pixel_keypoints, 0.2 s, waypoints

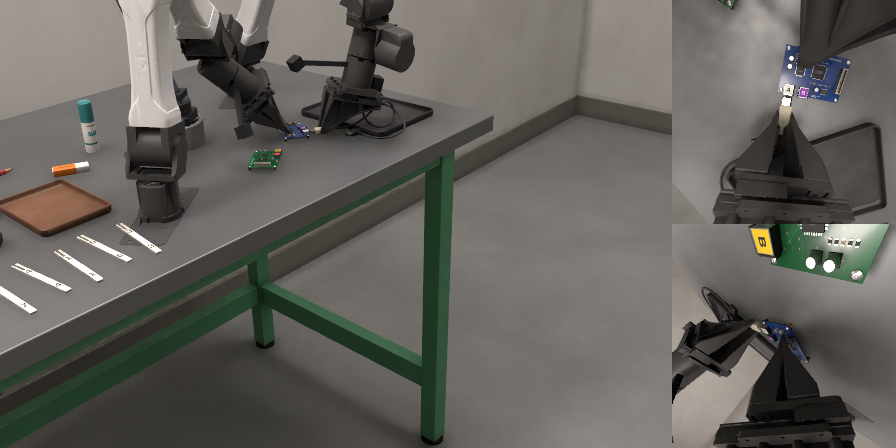R -94 -179 1466, 64 43 63, -73 60 33, 0. L -24 -186 1476, -23 90 38, -29 -43 86, 14. Camera 1375, -4 -89 -46

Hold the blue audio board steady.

R405307500 L501262500484350496487357502
